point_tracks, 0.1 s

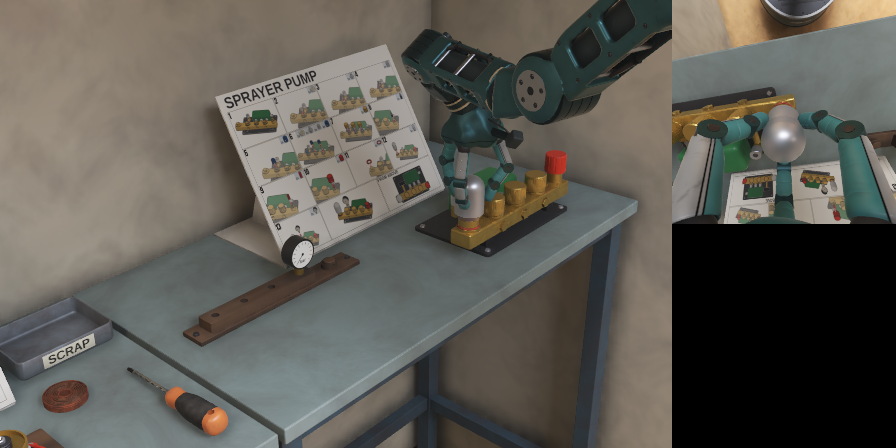R 217 -48 1453, 3 90 43, -99 7 -8, 40, tips 0 -29 152, 24 14 152, -25 14 152. Base. Camera 707, -3 -90 -44
0: (471.2, 122.9, 1.401)
1: (486.9, 191.9, 1.456)
2: (450.4, 194.5, 1.451)
3: (0.000, -0.029, 0.152)
4: (0.024, 0.014, 0.152)
5: (-0.025, 0.014, 0.152)
base: (0.000, 0.000, 0.000)

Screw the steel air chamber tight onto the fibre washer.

0: (471.3, 121.8, 1.401)
1: (482.9, 191.2, 1.454)
2: (454.4, 193.1, 1.451)
3: (0.000, -0.030, 0.152)
4: (0.023, 0.014, 0.152)
5: (-0.024, 0.014, 0.152)
base: (0.000, 0.000, -0.001)
